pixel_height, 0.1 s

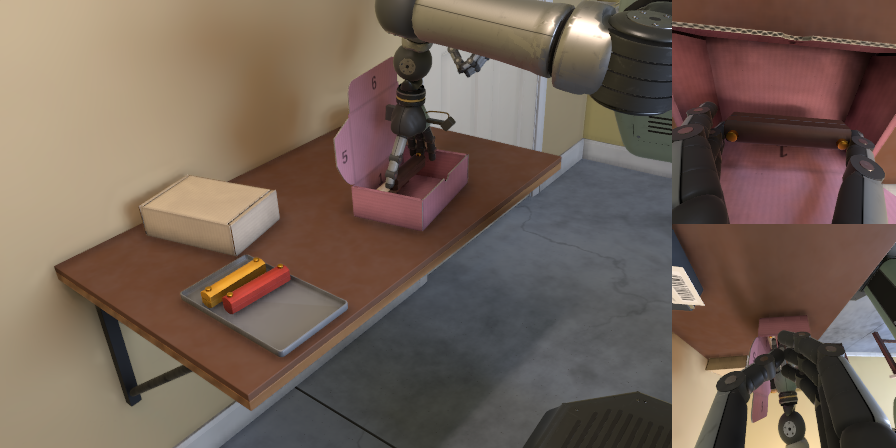R 265 483 1555, -30 82 -49, 86 0 -51, 0, tips 0 -8 145, 23 2 146, 0 6 148, -23 2 146. L 103 620 1320, -7 100 3, -52 -1 -85, 126, tips 0 81 142, 23 -80 144, 0 -67 146, -23 -79 145. Base. Camera 695, -4 49 87, 100 8 0

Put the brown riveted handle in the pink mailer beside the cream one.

R465066213500500500501t500502499i500500500m500496498r500499500 L406177048500500500490t500494503i500501500m500514503r500500500 B500500500
